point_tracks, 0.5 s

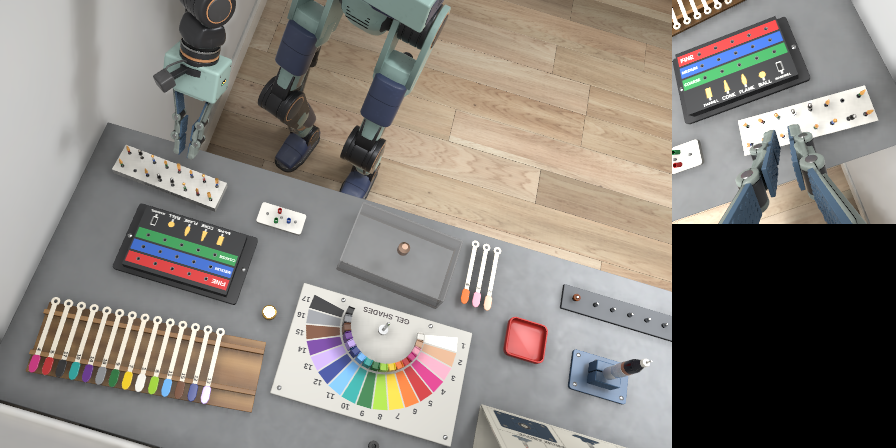R -269 -144 1157, -26 71 66, -93 -37 3, 13. Base. Camera 1161, 11 -37 -92
0: (193.8, 87.2, 1.078)
1: (194.6, 146.8, 1.156)
2: (177.5, 140.1, 1.157)
base: (0.000, 0.000, 0.000)

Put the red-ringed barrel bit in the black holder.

0: (185.5, 100.1, 1.109)
1: (185.6, 159.1, 1.183)
2: (168.8, 152.8, 1.183)
